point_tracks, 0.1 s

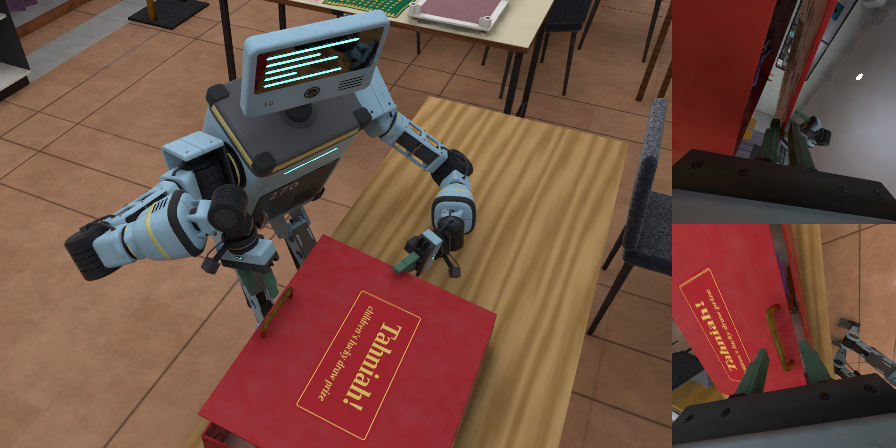R -151 135 1306, 24 79 56, -87 -9 49, 44. L 145 112 1499, -70 42 -57, 19 -67 -72, 14. Base. Camera 2056, 0 -74 -67
0: (242.6, 243.5, 1.239)
1: (274.2, 290.7, 1.291)
2: (249.1, 286.4, 1.322)
10: (428.3, 248.0, 1.567)
11: (398.6, 266.3, 1.487)
12: (394.9, 275.0, 1.511)
base: (0.000, 0.000, 0.000)

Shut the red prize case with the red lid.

0: (249.4, 245.7, 1.244)
1: (280.4, 292.7, 1.296)
2: (255.2, 288.3, 1.327)
10: (428.3, 247.8, 1.567)
11: (398.6, 266.1, 1.486)
12: (395.0, 274.7, 1.510)
